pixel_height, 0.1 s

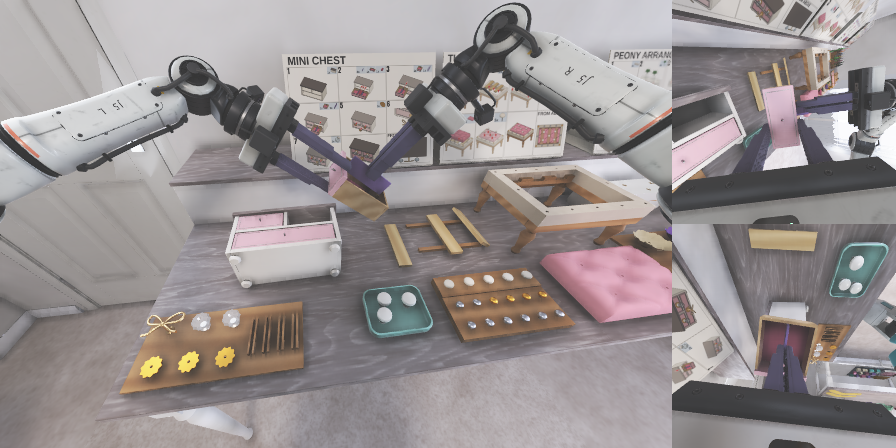R 76 226 408, -60 80 1, -1 1 -100, 3. L -1 223 388, 82 58 -1, 58 -82 0, 49. Base. Head 0 42. Camera 488, 0 67 74, 100 0 0

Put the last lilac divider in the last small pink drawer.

R372171262500500501502 L335174266500500499490 B500500500
